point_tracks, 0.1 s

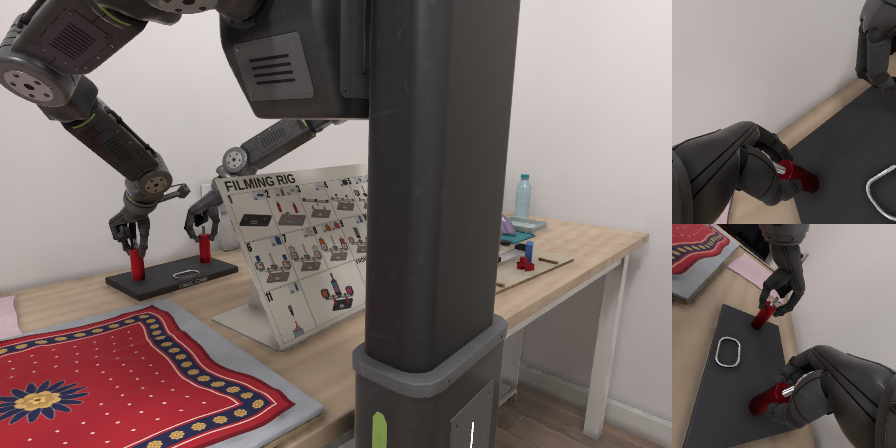R -324 32 1096, 0 97 23, -97 5 -23, 21, tips 12 22 105, 20 55 105, 5 56 106, -9 36 47, -18 35 43. L -433 58 973, 0 98 21, 81 13 -57, 21, tips 13 -22 104, 19 -54 105, 5 -56 105, -9 -36 47, -18 -35 43. Base. Camera 356, 1 -98 -22
0: (199.7, 187.4, 1.068)
1: (211.8, 235.4, 1.100)
2: (194.4, 236.4, 1.091)
3: (0.012, 0.022, 0.105)
4: (0.020, 0.055, 0.105)
5: (0.005, 0.056, 0.106)
6: (-0.009, 0.036, 0.047)
7: (-0.018, 0.035, 0.043)
10: (131.0, 195.0, 0.948)
11: (141.4, 251.0, 0.962)
12: (131.0, 248.0, 0.985)
13: (0.013, -0.022, 0.104)
14: (0.019, -0.054, 0.105)
15: (0.005, -0.056, 0.105)
16: (-0.009, -0.036, 0.047)
17: (-0.018, -0.035, 0.043)
base: (0.000, 0.000, 0.000)

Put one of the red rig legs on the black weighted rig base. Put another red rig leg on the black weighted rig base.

0: (200.0, 187.5, 1.069)
1: (208.4, 236.1, 1.095)
2: (197.7, 236.1, 1.095)
3: (0.013, 0.030, 0.103)
4: (0.020, 0.052, 0.104)
5: (0.005, 0.052, 0.104)
10: (130.2, 195.1, 0.947)
11: (137.5, 250.8, 0.964)
12: (133.6, 248.3, 0.983)
13: (0.012, -0.031, 0.102)
14: (0.019, -0.052, 0.104)
15: (0.005, -0.052, 0.104)
